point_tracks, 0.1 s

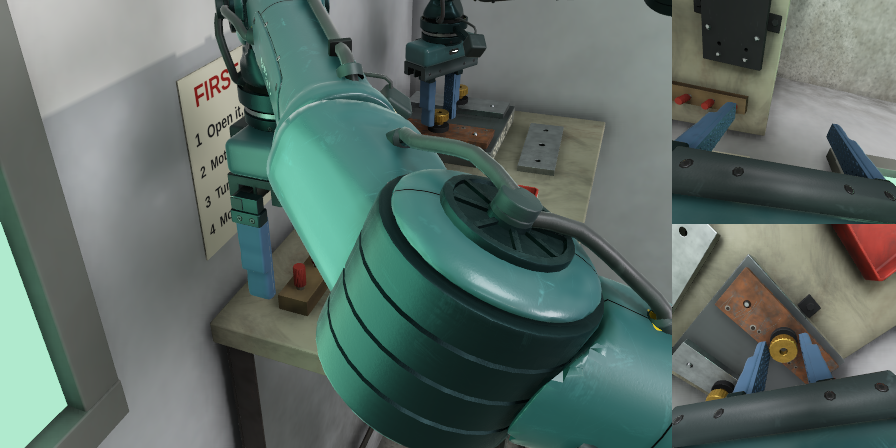R 163 -175 1022, 4 84 54, -80 34 -48, 37. L -36 18 570, 3 85 53, -41 50 -76, 110. Base. Camera 1317, -3 -85 -53
0: (441.8, 37.7, 0.958)
1: (450.6, 108.3, 1.036)
2: (424.6, 117.7, 1.009)
10: (284.8, 116.9, 0.506)
11: (257.7, 285.2, 0.520)
12: (325.8, 208.2, 0.619)
base: (0.000, 0.000, 0.000)

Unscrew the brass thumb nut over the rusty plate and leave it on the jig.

0: (441.7, 37.2, 0.958)
1: (455.2, 110.9, 1.025)
2: (420.5, 114.3, 1.019)
10: (284.8, 117.0, 0.506)
11: (257.6, 285.2, 0.520)
12: (325.8, 208.2, 0.619)
